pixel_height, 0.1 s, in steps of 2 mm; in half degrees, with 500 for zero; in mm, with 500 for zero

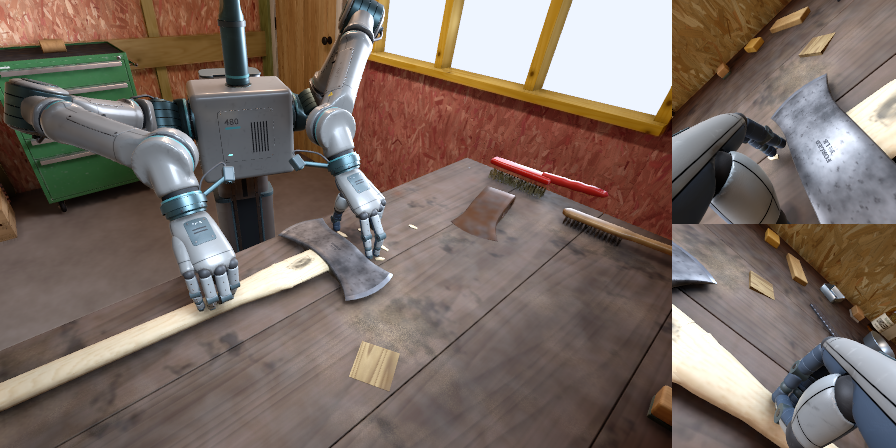R -162 431 422, 0 100 0, 61 0 -79, 0, tips 17 50 112, 21 57 120, 4 57 119, -12 63 118, -28 66 108. L 55 441 590, -1 100 1, -65 -2 76, 92, tips 15 6 122, 24 -100 120, 6 -101 123, -9 -31 78, -18 -32 70. Camera 1437, 2 57 82, 100 -4 0

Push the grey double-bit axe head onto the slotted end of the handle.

R226293499501500501500t502512495i499486496m500494499r500498500l501494500 L353237498500500500501t500501500i500500500m500500500r500500500l500500500
